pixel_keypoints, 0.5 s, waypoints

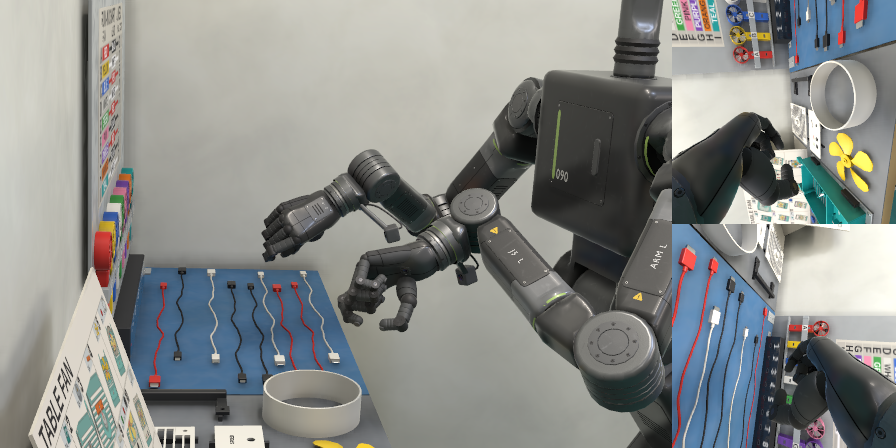R -107 58 1675, -66 58 47, -49 13 -86, 16, tips 17 25 106, 17 67 108, 6 44 74, -10 40 66, -21 39 60. L 42 141 1323, -32 77 -55, 92 13 -36, 13, tips 17 -26 106, 18 -65 107, 6 -44 74, -10 -40 66, -22 -39 59. Base. Camera 601, 6 -97 -23

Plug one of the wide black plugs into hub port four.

R492515503445566499437573501t500503501i500500500m500500500r500500500l500501500 L556550500539658500520652499t500498500i500498500m500500501r500500501l500500500 B500501500
